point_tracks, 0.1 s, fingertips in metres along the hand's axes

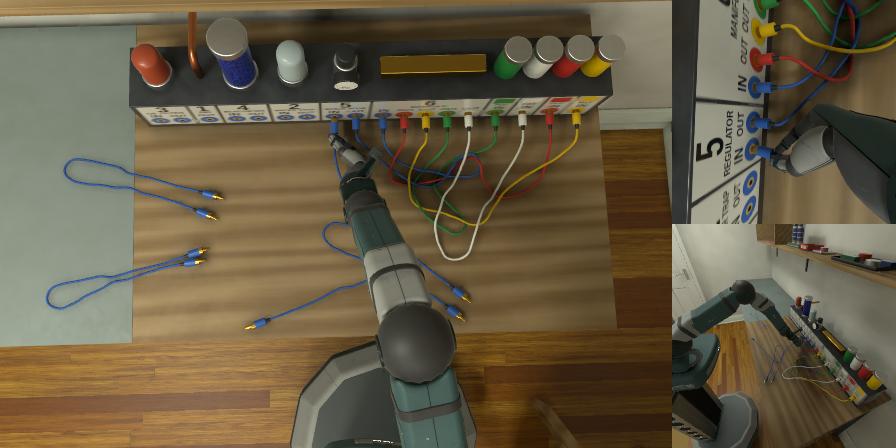R 2 -171 1263, -58 -70 41, 53 6 85, 0, tips 15 36 124, 16 55 126, 7 43 74. Base. Camera 1276, 1 -13 -99
0: (371.1, 178.8, 1.214)
1: (333.2, 138.4, 1.255)
2: (338.3, 140.1, 1.272)
3 thumb: (0.015, 0.036, 0.124)
4 index: (0.016, 0.055, 0.126)
5 middle: (0.007, 0.043, 0.074)
base: (0.000, 0.000, 0.000)

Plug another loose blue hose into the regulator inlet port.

0: (371.3, 172.9, 1.212)
1: (333.1, 132.6, 1.252)
2: (338.3, 134.3, 1.269)
3 thumb: (0.016, 0.041, 0.122)
4 index: (0.018, 0.047, 0.123)
5 middle: (0.007, 0.044, 0.074)
base: (0.000, 0.000, 0.001)
